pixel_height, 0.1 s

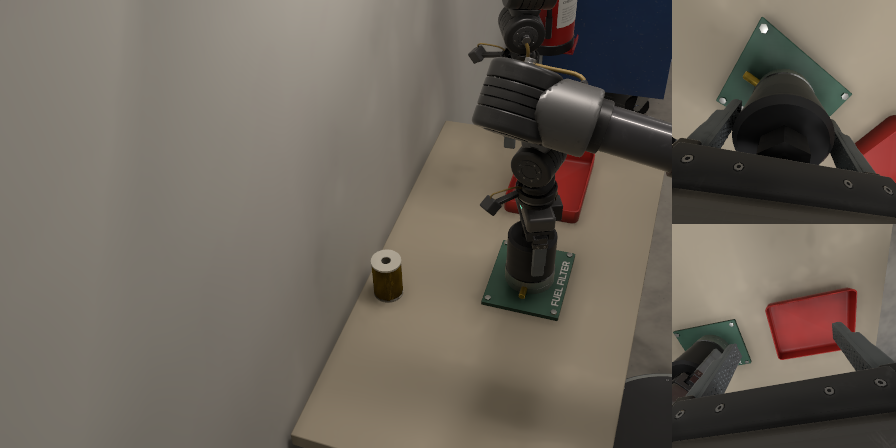R 248 990 1322, 0 100 0, 34 0 94, 110. L 245 1103 1093, 0 100 0, -3 0 100, 97. Camera 1187, -7 68 73, 99 10 0

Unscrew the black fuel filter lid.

R515122197 L530248084500500500460
